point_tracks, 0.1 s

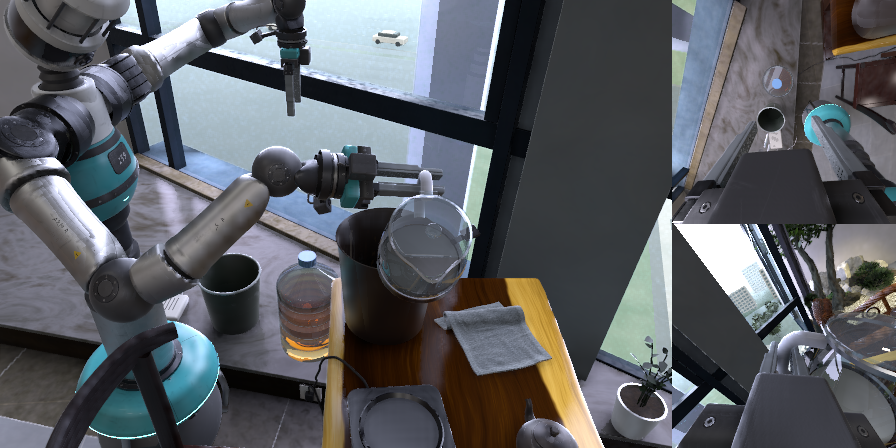R 143 -60 723, 98 5 19, 3 93 -38, 16. L -101 -289 1195, 0 83 56, -10 56 -82, 80. Camera 780, 0 -83 -56
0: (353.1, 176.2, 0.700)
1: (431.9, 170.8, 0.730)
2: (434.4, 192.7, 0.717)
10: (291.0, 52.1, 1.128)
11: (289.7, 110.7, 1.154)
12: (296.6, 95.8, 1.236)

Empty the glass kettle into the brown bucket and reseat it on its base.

0: (353.5, 193.5, 0.701)
1: (433.9, 197.7, 0.723)
2: (435.1, 209.3, 0.713)
10: (290.8, 52.0, 1.128)
11: (289.6, 110.6, 1.154)
12: (296.4, 95.7, 1.236)
